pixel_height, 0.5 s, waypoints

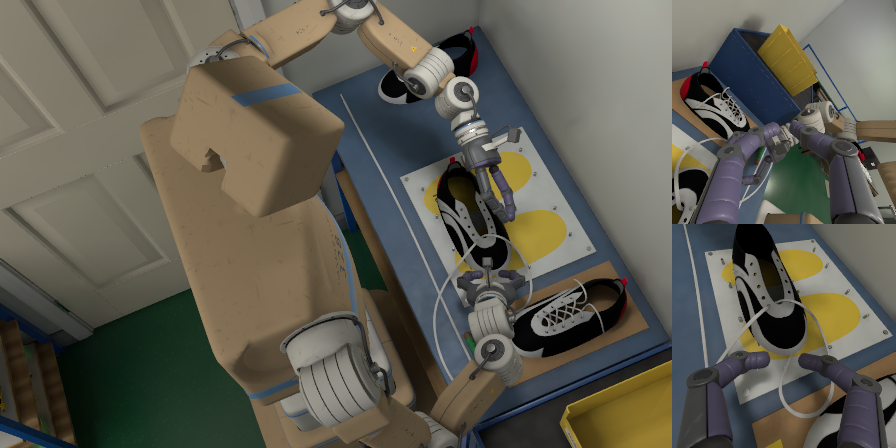R 121 1596 603, 8 71 70, 100 -8 -4, 29, tips 0 -23 130, 0 23 131. L 142 1388 637, 33 30 -89, -47 -77 -43, 10, tips 0 14 146, 0 -12 146. Base. Camera 1660, -11 90 41, 99 12 0

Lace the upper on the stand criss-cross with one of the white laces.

R492294043441459499490t500503500i500494500 L488195211500500500512t500505500i500493500 B500500500
